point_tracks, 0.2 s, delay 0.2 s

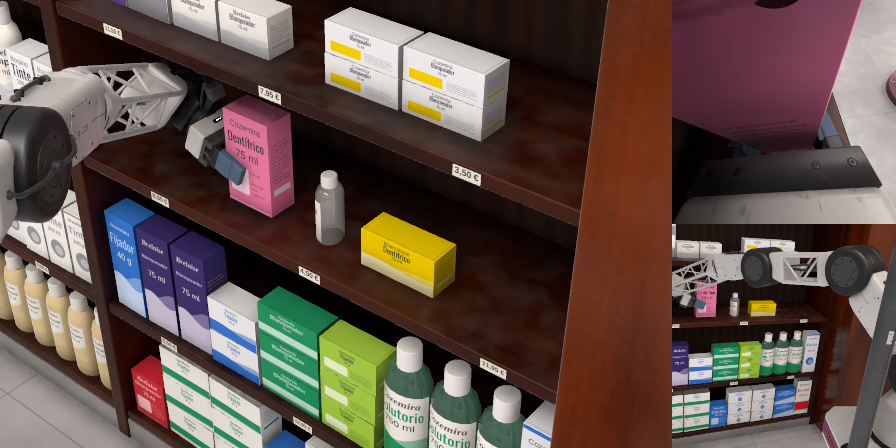R -137 -97 1811, 72 64 -27, -64 46 -62, 55. Camera 1036, -2 -81 -58
0: (199.5, 117.6, 1.844)
1: (265.9, 153.7, 1.834)
2: (234.1, 173.2, 1.788)

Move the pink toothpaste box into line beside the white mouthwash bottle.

0: (199.6, 120.6, 1.847)
1: (265.8, 156.5, 1.837)
2: (234.5, 175.6, 1.791)
